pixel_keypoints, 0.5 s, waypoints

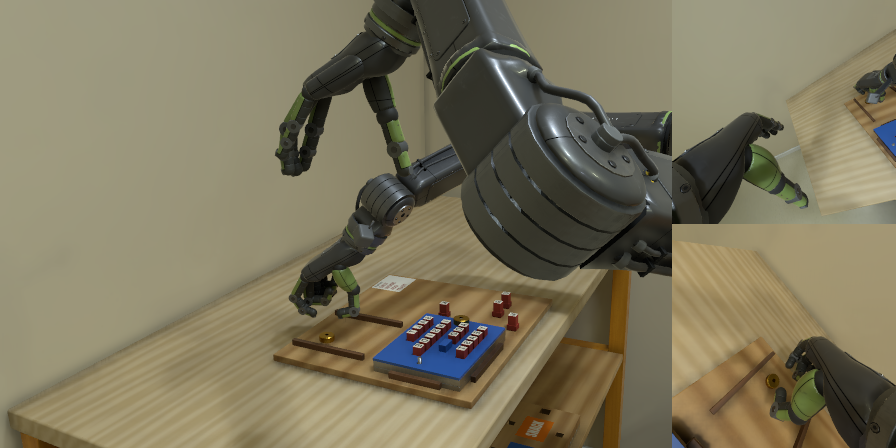R -13 154 1157, 6 96 27, -97 -1 25, 19, tips 17 23 106, 17 71 107, 6 44 74, -10 40 66, -21 39 59. L 15 -64 754, 5 96 27, 91 7 -41, 96, tips 15 12 123, 21 -106 124, 4 -106 125, -13 -107 122, -28 -104 102. Base. Camera 515, -5 -96 -27

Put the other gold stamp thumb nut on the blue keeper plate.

R485562508502667508477665509t500500500i500500500m500500500r500500500l499500499 L508234501
